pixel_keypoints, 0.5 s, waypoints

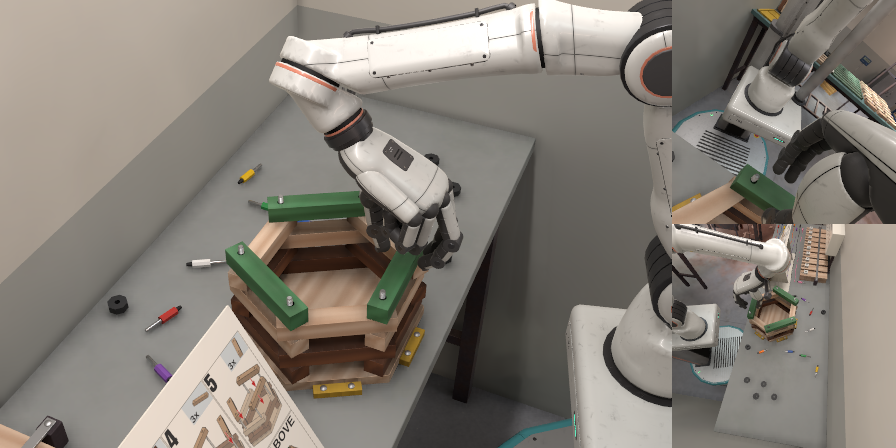R 98 31 1175, -1 77 64, 92 25 -29, 45, tips 21 34 177, 33 100 178, 10 99 178, -14 57 84, -31 57 77. Base. Camera 969, 0 -76 -65

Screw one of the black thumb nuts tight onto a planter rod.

R575399480546495482593514480t500499500i500500500m500501499r500500508l500499508 B500501500
